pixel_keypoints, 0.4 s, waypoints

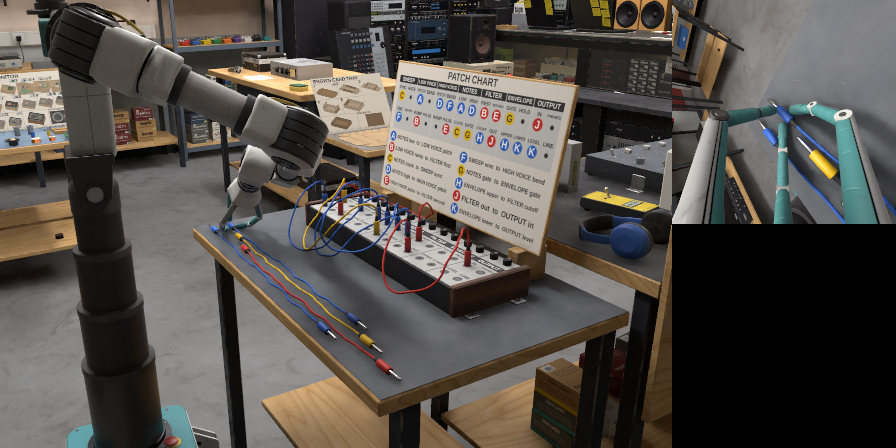R -277 2 1781, -33 49 81, 38 85 -37, 23, tips 0 -19 199, 16 7 198, -16 7 199. Base. Camera 607, -2 -94 -34

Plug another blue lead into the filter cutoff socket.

R405467501393493500399510502t500504500i497501501m504501501 B500500500
